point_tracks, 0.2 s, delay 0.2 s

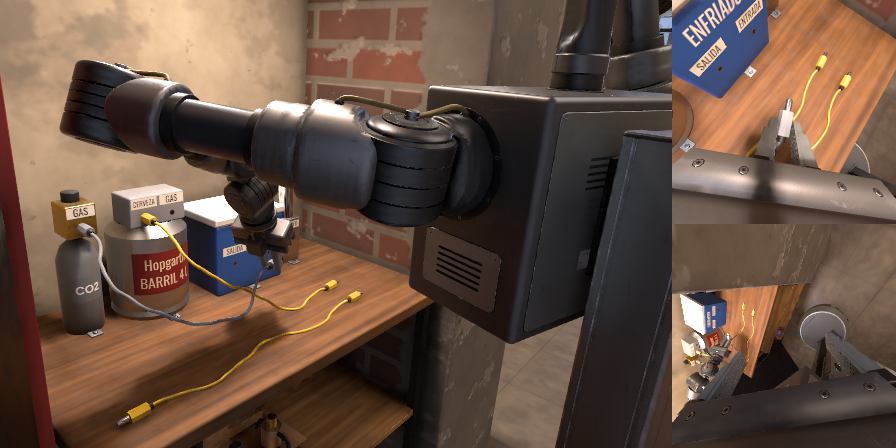R 487 -252 997, -42 84 35, 90 44 3, 110. L -132 79 1048, 8 66 74, 95 18 -26, 18. Camera 534, 5 -95 -31
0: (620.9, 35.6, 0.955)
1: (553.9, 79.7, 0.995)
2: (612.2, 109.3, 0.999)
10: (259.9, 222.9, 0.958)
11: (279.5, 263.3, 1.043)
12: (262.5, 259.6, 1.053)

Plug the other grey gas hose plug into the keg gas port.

0: (621.0, 35.6, 0.955)
1: (554.0, 79.7, 0.995)
2: (612.4, 109.3, 0.999)
10: (246.5, 204.8, 0.940)
11: (247.5, 245.5, 1.029)
12: (237.4, 244.6, 1.026)
